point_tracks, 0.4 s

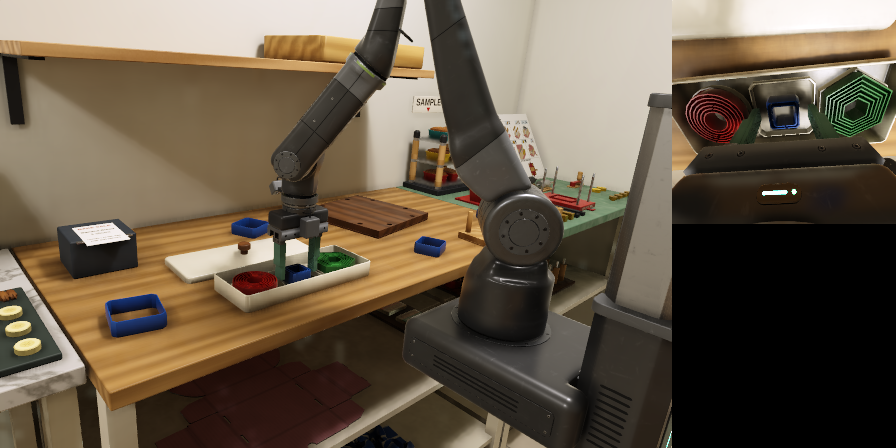R -77 87 974, -6 95 30, 75 -15 64, 68. Base. Camera 1270, 6 -95 -30
0: (298.2, 208.8, 0.938)
1: (277.2, 272.4, 0.946)
2: (313.2, 263.0, 1.002)
base: (0.000, 0.000, 0.000)

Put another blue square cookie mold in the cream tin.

0: (301.8, 192.3, 0.933)
1: (280.7, 256.3, 0.942)
2: (316.8, 247.7, 0.998)
